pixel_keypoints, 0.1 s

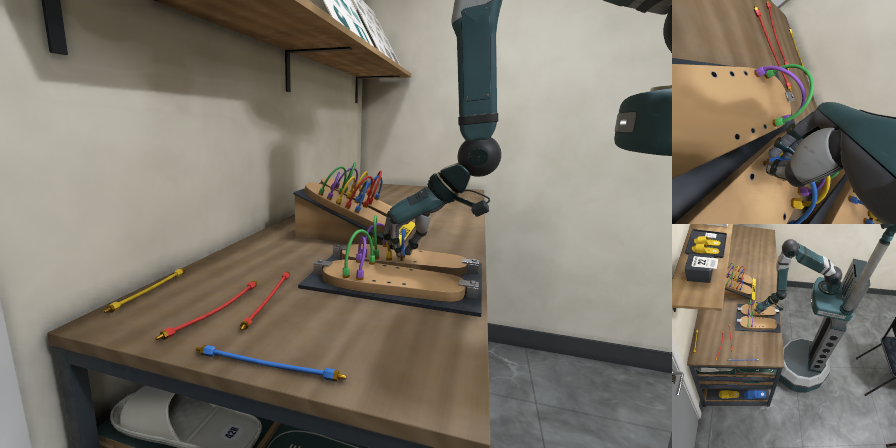R 139 51 830, -5 83 55, -100 -4 -4, 2, tips 17 36 124, 24 53 125, 7 53 125. Base. Camera 307, 1 -97 -25

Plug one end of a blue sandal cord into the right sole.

R574464499569537499562538500t501517494i498492497m499493496 B500500500
